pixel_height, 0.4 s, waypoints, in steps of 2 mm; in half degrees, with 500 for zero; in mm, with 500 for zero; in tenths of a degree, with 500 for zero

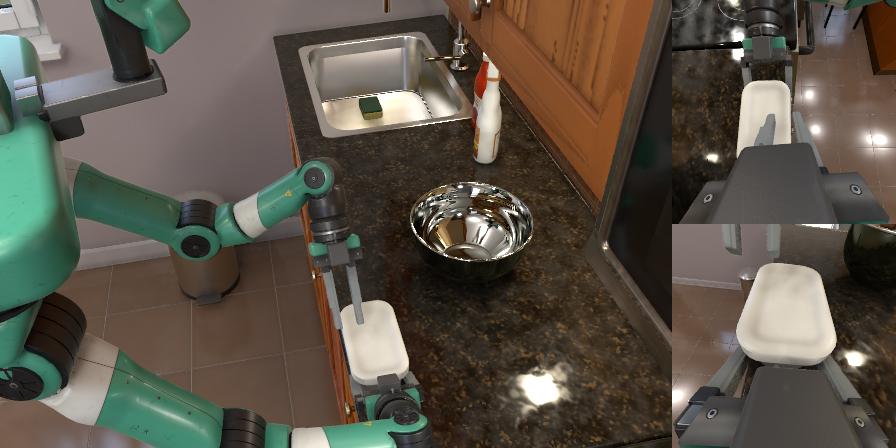R 18 933 683, -14 53 84, 99 -1 17, 77. L -29 832 727, 14 81 -57, -97 1 -24, 25. Base. Camera 1864, -4 65 76, 100 6 0

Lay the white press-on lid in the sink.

R378375466500500500490 L350345501502509501503
